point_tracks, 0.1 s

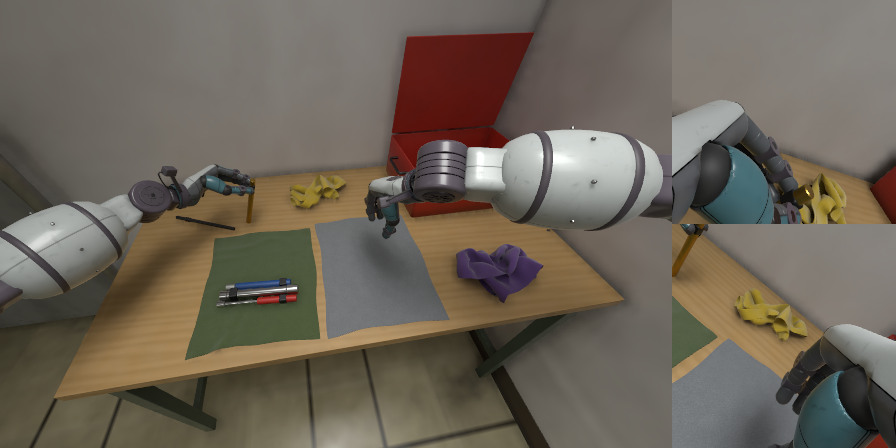R 113 -2 656, 0 70 72, -33 -68 66, 44, tips 21 26 153, 30 91 154, 6 90 154. L -264 -111 772, 87 15 46, 24 68 -69, 10, tips 22 -41 153, 31 -71 155, 6 -71 154. Base. Head -12 45. Camera 1420, 0 -71 -71
0: (386.7, 183.9, 0.570)
1: (385.5, 230.9, 0.635)
2: (374.3, 213.8, 0.677)
3: (0.021, 0.026, 0.153)
4: (0.030, 0.091, 0.154)
5: (0.006, 0.090, 0.154)
10: (201.8, 176.3, 0.717)
11: (246.6, 188.7, 0.762)
12: (246.5, 182.9, 0.782)
13: (0.022, -0.041, 0.153)
14: (0.031, -0.071, 0.155)
15: (0.006, -0.071, 0.154)
base: (0.000, 0.000, 0.000)
head: (-0.211, 0.786)

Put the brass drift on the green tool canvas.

0: (386.7, 183.9, 0.570)
1: (385.5, 230.9, 0.634)
2: (374.3, 213.8, 0.677)
4: (0.030, 0.090, 0.154)
10: (192.7, 178.1, 0.709)
11: (239.1, 186.0, 0.750)
12: (239.2, 182.1, 0.764)
13: (0.026, -0.067, 0.143)
14: (0.029, -0.054, 0.148)
15: (0.007, -0.065, 0.151)
